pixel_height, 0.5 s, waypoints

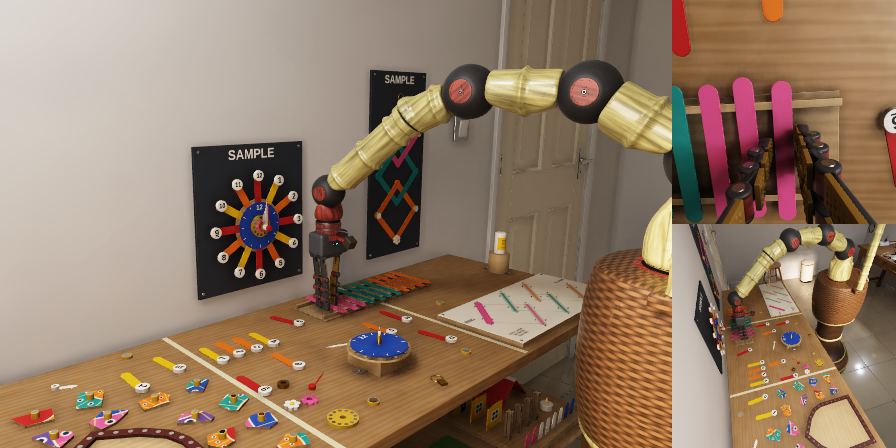R -15 495 1390, 0 100 1, -73 1 -69, 22. Base. Camera 527, 0 21 98, 100 -1 0

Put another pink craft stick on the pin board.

R327298031500500501493 B500500500
